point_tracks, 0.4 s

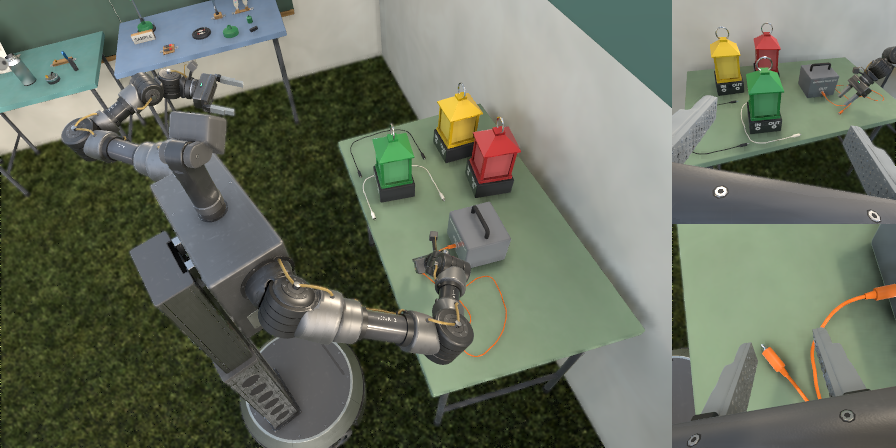R 303 119 1485, -1 -1 100, 96 -27 0, 50. L -326 -409 1423, 98 19 7, -13 88 -46, 110. Base. Camera 1374, -13 -59 -80
0: (432.9, 261.7, 1.365)
1: (414.9, 261.0, 1.485)
2: (434.7, 255.3, 1.485)
10: (197.0, 88.9, 1.414)
11: (229.2, 112.0, 1.393)
12: (238.9, 81.9, 1.453)
base: (0.000, 0.000, 0.000)

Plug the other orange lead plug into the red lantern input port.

0: (438.0, 260.7, 1.363)
1: (414.8, 266.2, 1.474)
2: (431.5, 255.7, 1.488)
10: (196.9, 88.9, 1.414)
11: (229.2, 112.0, 1.393)
12: (238.8, 81.9, 1.452)
